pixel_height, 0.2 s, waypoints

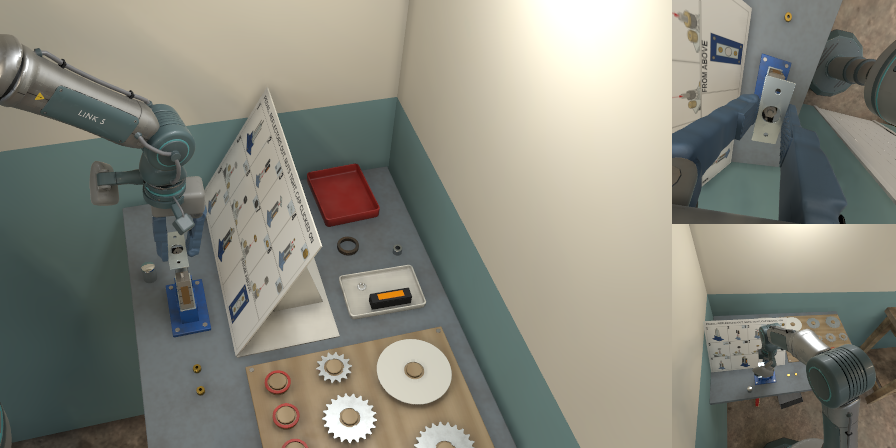R -250 972 833, -10 99 -3, -96 -10 -25, 31. Base. Camera 1145, 3 73 68, 100 -4 0

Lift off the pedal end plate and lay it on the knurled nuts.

R167248186500500500494 B500500500
